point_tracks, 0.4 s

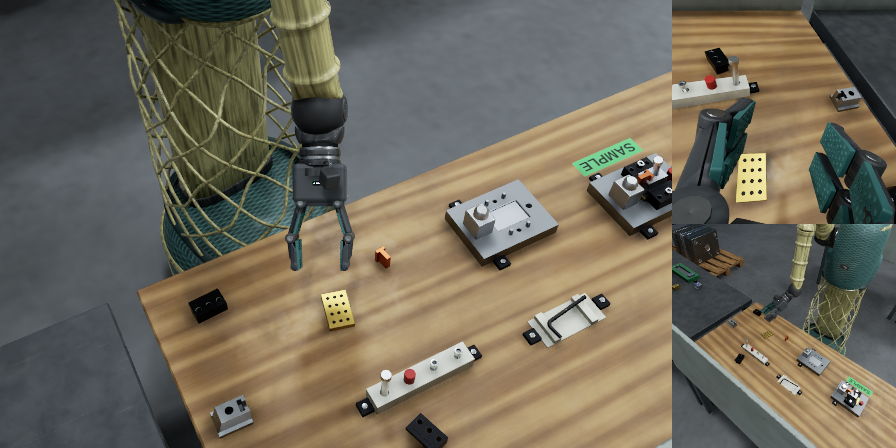R -24 54 1176, 1 100 5, -100 0 8, 62. Base. Camera 1123, 0 -61 -79
0: (319.3, 180.7, 1.171)
1: (346.3, 258.1, 1.173)
2: (293.5, 258.0, 1.180)
base: (0.000, 0.000, 0.000)

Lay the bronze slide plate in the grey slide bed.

0: (329.5, 203.3, 1.186)
1: (364.8, 273.0, 1.212)
2: (314.0, 281.0, 1.204)
